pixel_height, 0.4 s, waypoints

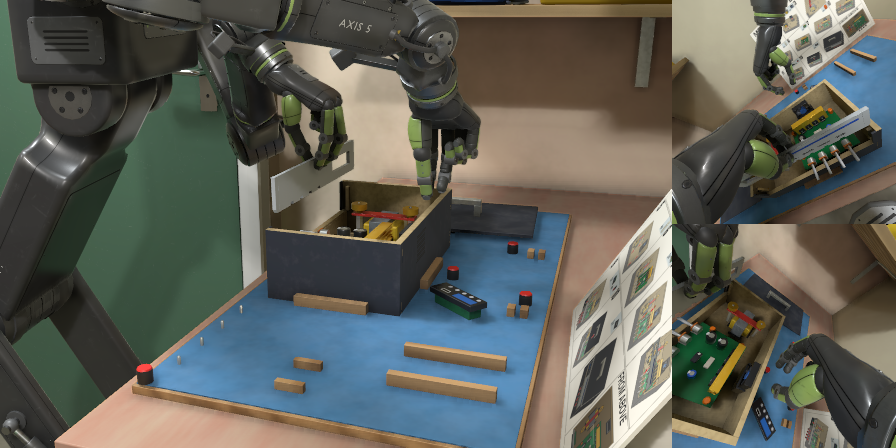R 122 230 934, 0 100 0, 42 0 91, 24, tips 15 28 124, 24 66 126, 7 66 125, -10 40 66, -21 39 60. L -31 218 1043, 7 100 -3, -94 8 33, 1, tips 15 -38 123, 24 -53 125, 6 -54 125, -10 -43 56, -22 -41 51. Base. Camera 390, 0 29 96, 100 1 0

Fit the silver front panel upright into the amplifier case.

R430184159500500500501t500500500i500500500m500500500r500500500l500500500 L311168158501496501499t502486494i498509496m500507497r500500500l501501501 B500500500
